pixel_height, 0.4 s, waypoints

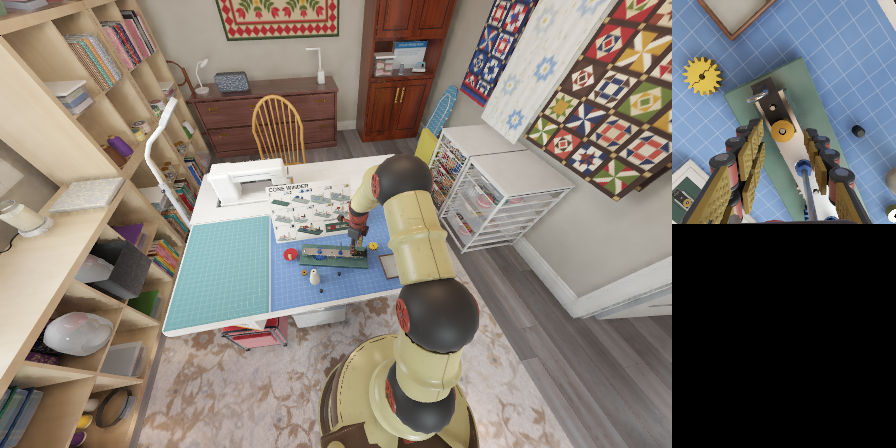R 91 881 589, 0 100 0, -44 0 -90, 42. Camera 988, 0 77 64, 100 0 0

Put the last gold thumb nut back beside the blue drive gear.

R347240176499460500500
